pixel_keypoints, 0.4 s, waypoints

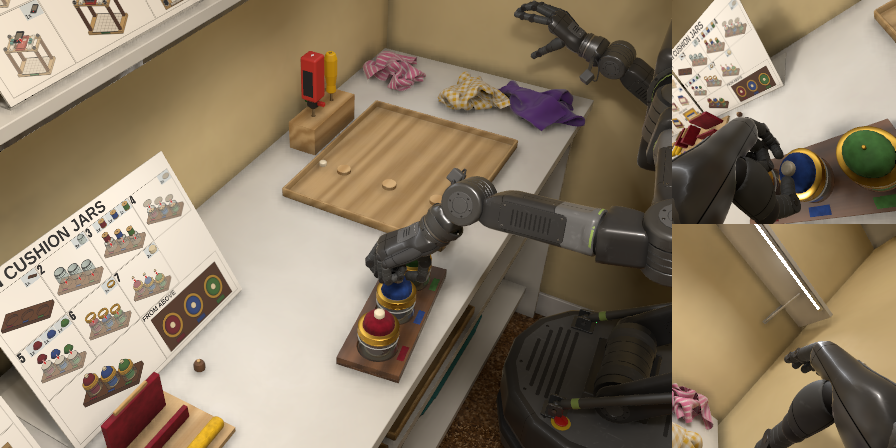R 470 -465 1920, -70 -5 72, -43 -77 -48, 96, tips 15 -12 123, 21 106 124, 4 106 125, -13 107 122, -28 104 102. L 106 98 1358, 0 78 63, 99 8 -10, 13, tips 17 -27 107, 17 -66 108, 7 -44 74, -10 -41 65, -21 -39 58. Base. Camera 1025, 0 -78 -63

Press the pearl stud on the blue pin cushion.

R734207500697247500682185500t500500500i500500500r500500500 L563498498567579498552578497t500496499i500506500r500501502l500500502 B500500500
